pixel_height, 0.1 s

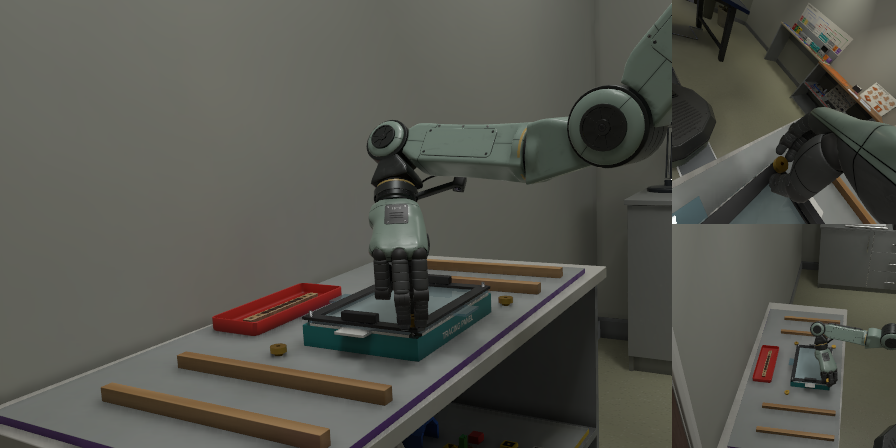R 92 290 1044, 0 100 -1, -13 0 -99, 32, tips 20 31 148, 30 82 150, 8 81 150, -13 48 79. Base. Camera 370, -1 15 99, 100 6 0

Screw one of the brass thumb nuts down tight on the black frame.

R411312079500502501494t500504500i500495500m500495500r500500500 B500500500
